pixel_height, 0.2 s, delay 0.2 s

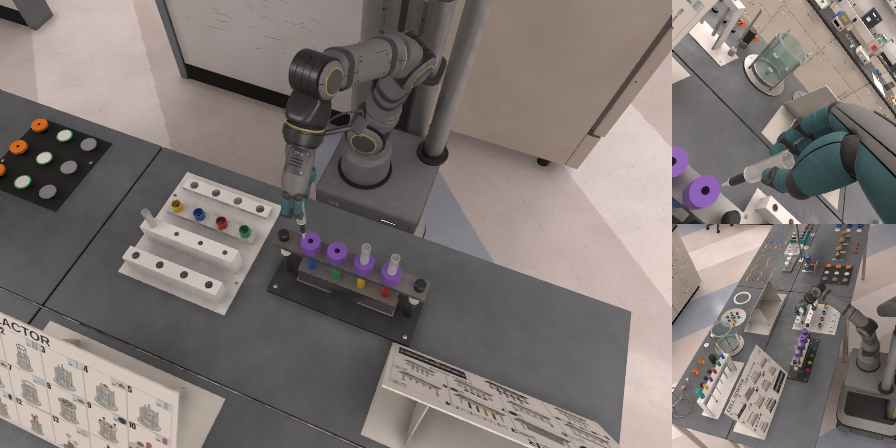R -46 673 426, 0 100 0, -36 0 -93, 10, tips 13 31 104, 19 55 104, 3 53 104. Base. Camera 990, 2 86 50, 100 -2 0

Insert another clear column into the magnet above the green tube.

R338217306500490499490t499507498i499496499m500498499 B500500500
